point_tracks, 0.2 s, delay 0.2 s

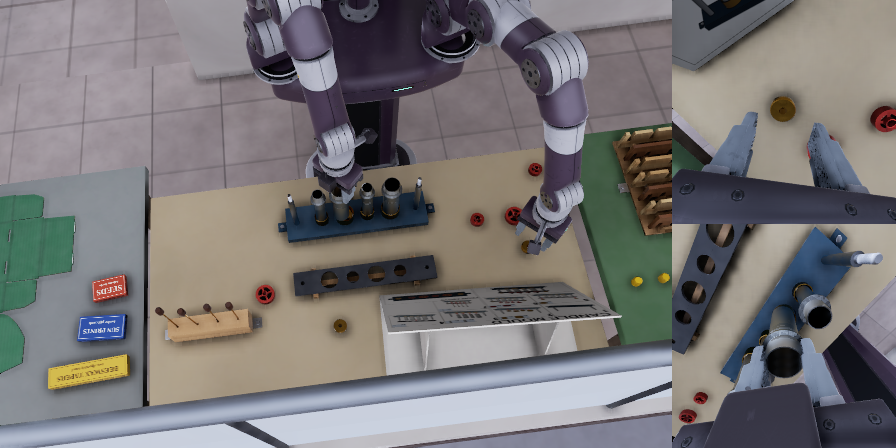R 8 -73 1332, 5 40 92, -79 -55 28, 36. L 449 28 1386, 5 40 92, -79 -55 28, 54. Base. Camera 2162, -5 -40 -91
0: (336.2, 162.9, 1.222)
1: (349.0, 196.4, 1.325)
2: (328.7, 182.9, 1.340)
10: (546.4, 213.8, 1.276)
11: (518.2, 226.5, 1.397)
12: (546.9, 244.5, 1.376)
base: (0.000, 0.000, 0.000)

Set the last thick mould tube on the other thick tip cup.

0: (340.0, 162.1, 1.237)
1: (350.5, 194.0, 1.341)
2: (334.0, 183.0, 1.353)
10: (546.5, 213.9, 1.276)
11: (518.3, 226.6, 1.397)
12: (547.0, 244.6, 1.376)
